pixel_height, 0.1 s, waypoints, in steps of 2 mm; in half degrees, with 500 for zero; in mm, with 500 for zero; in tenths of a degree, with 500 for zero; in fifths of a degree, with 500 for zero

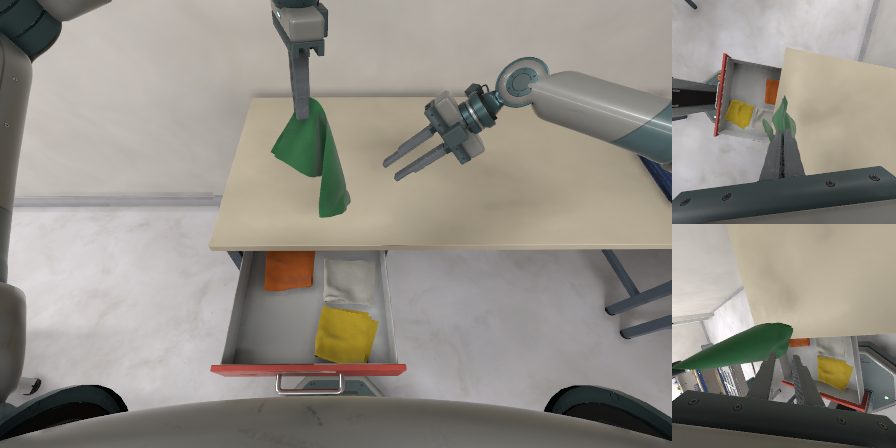R 129 435 452, -68 73 0, 68 63 -37, 29. L -65 307 473, -4 100 -3, -34 1 94, 3. Base. Head 0 55. Camera 1510, 0 82 57, 100 0 0

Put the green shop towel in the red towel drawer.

R405165543491510505503 L301109602497475508497 B500500500 E498499
